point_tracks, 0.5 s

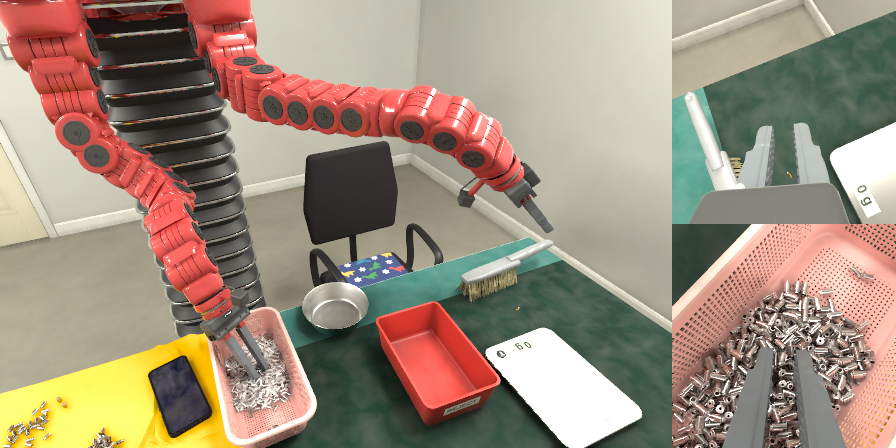R -152 281 764, 48 86 18, -56 46 -69, 16. L 409 -2 773, 70 59 40, 4 54 -84, 15. Camera 668, -4 -85 -53
0: (223.9, 317.0, 0.743)
1: (263.1, 360.7, 0.776)
2: (250.4, 373.7, 0.752)
10: (511.3, 183.4, 0.724)
11: (547.1, 226.7, 0.758)
12: (538.5, 217.3, 0.787)

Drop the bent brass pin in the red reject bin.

0: (210.7, 283.5, 0.716)
1: (253.4, 331.6, 0.739)
2: (239.4, 343.7, 0.714)
10: (511.3, 183.4, 0.724)
11: (547.0, 226.7, 0.758)
12: (538.5, 217.3, 0.787)
